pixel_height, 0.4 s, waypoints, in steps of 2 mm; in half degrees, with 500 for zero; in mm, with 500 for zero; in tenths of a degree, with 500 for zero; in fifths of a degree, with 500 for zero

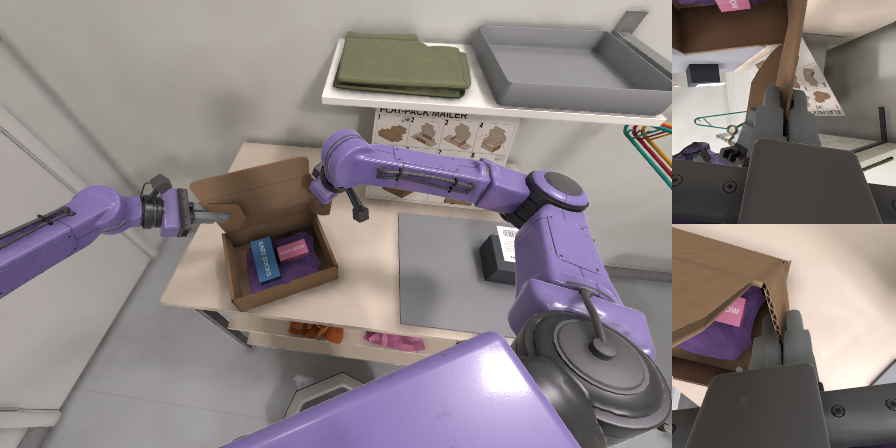R -30 474 426, -24 89 39, 70 -12 70, 6. L -271 489 386, 75 54 39, -28 -28 92, 8. Base. Head -20 54. Camera 1470, 0 81 59, 100 0 0

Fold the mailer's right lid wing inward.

R312202497493572519494 L222213490501499501492 B500500500 E499500
